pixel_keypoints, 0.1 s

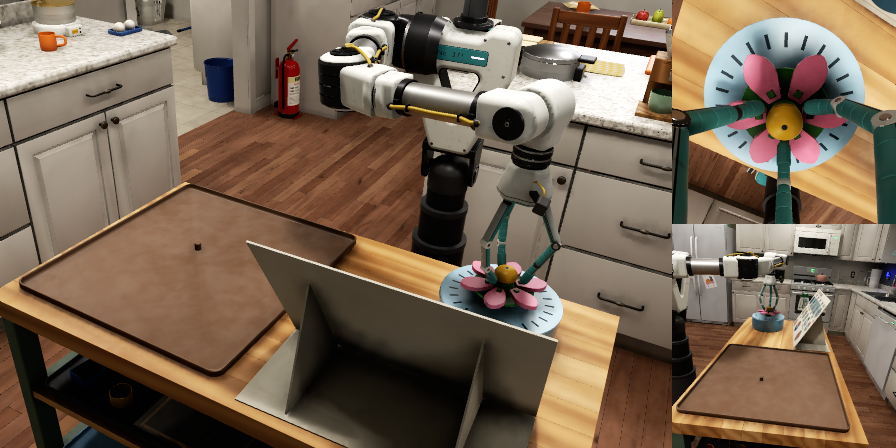R 290 82 1079, -5 87 49, -88 -27 40, 47, tips 0 -30 200, 26 15 200, -26 14 199. Base. Camera 728, 5 -86 -50

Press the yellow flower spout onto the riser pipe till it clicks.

R682474498687575499651559498t500500500i500500500m500500500
